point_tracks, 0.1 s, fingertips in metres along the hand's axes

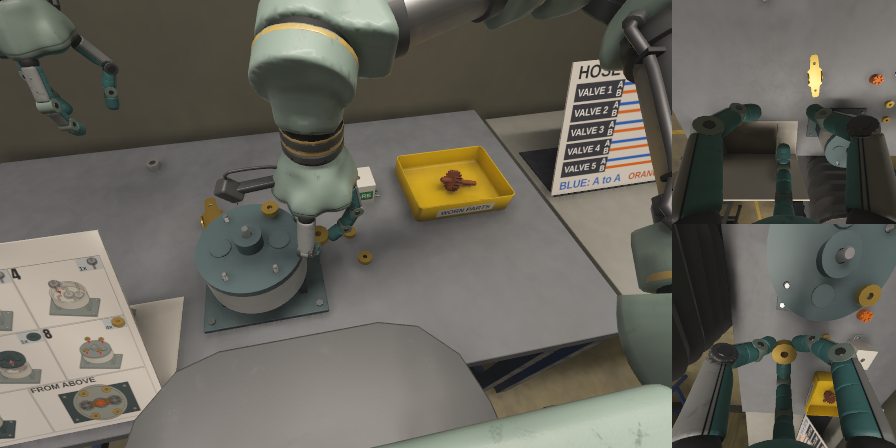R -22 15 438, 0 61 80, 23 -78 59, 21, tips 0 -18 146, 17 9 146, -16 9 146. L -372 -167 483, 0 61 79, 76 -52 40, 59, tips 0 37 147, 33 -19 147, -32 -19 147. Camera 570, 0 -61 -79
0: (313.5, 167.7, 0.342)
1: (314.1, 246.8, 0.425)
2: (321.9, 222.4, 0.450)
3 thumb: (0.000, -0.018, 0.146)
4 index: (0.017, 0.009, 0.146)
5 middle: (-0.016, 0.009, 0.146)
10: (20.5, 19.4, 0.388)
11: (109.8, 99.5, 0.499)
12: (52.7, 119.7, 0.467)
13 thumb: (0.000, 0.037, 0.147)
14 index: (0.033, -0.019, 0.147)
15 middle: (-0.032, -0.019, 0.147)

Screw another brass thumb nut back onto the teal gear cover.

0: (236.4, 174.7, 0.327)
1: (260.2, 250.3, 0.415)
2: (256.4, 234.5, 0.430)
3 thumb: (0.000, -0.005, 0.140)
4 index: (-0.001, -0.001, 0.136)
5 middle: (0.001, 0.000, 0.136)
10: (20.1, 19.7, 0.389)
11: (109.3, 99.8, 0.499)
12: (52.5, 119.9, 0.468)
